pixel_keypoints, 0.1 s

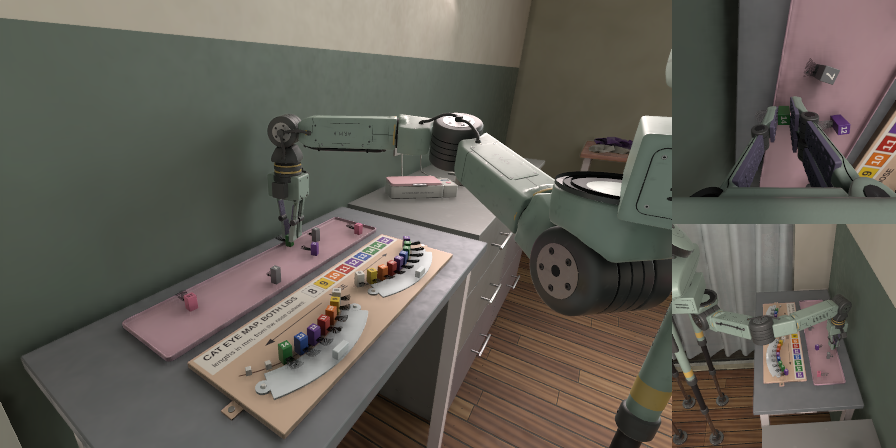R -113 19 898, -1 93 38, 91 17 -38, 15. Base. Camera 391, 1 -92 -38

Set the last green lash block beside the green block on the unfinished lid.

R452437498449506496459509499 B500500500
